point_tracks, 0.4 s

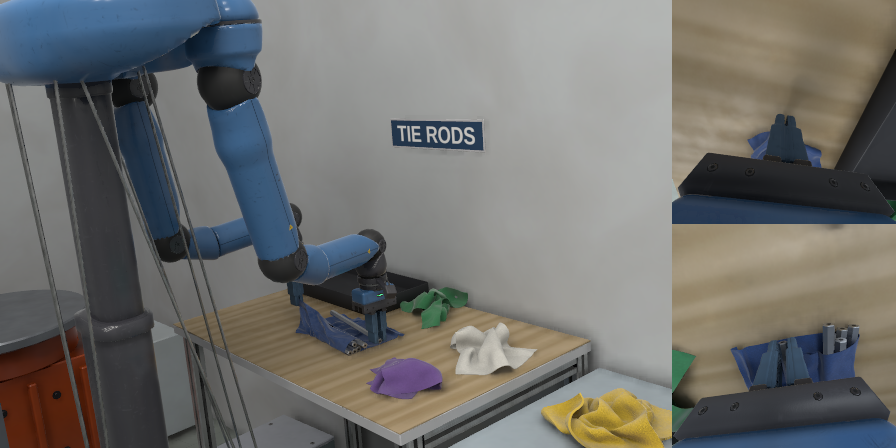R 98 266 1850, 9 97 21, -82 20 -54, 13. L -103 199 2048, 10 97 22, 80 -21 57, 2. Base. Camera 1544, -9 -97 -22
0: (372.0, 286.8, 1.825)
1: (381.7, 333.4, 1.859)
2: (370.8, 337.2, 1.841)
10: (290.7, 255.0, 2.022)
11: (299.2, 297.9, 2.054)
12: (292.1, 300.1, 2.042)
base: (0.000, 0.000, 0.000)

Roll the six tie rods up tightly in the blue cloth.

0: (372.0, 282.3, 1.820)
1: (383.5, 328.4, 1.858)
2: (368.9, 333.4, 1.834)
10: (285.1, 247.1, 1.995)
11: (293.9, 290.6, 2.028)
12: (286.3, 293.0, 2.014)
